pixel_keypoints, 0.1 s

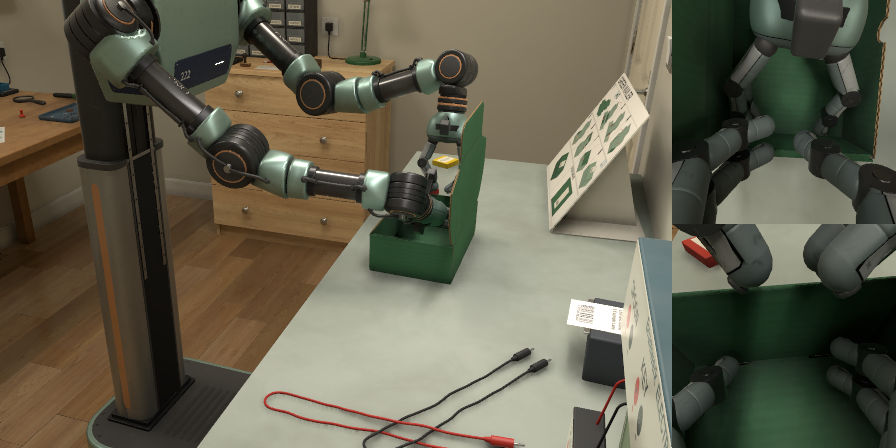R 211 -2 1425, 36 21 91, 90 15 -40, 66, tips 0 -42 145, 12 42 146, -12 40 146. L 219 -81 1397, -10 98 16, -94 -15 31, 13, tips 0 16 146, 12 -15 146, -12 -15 147. Base. Camera 601, 0 -91 -41

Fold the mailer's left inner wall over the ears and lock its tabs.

R585483504576497505620509503t500498500i500498501m500515501 L613359502599445502612448503i500500500m500501499 B500500500
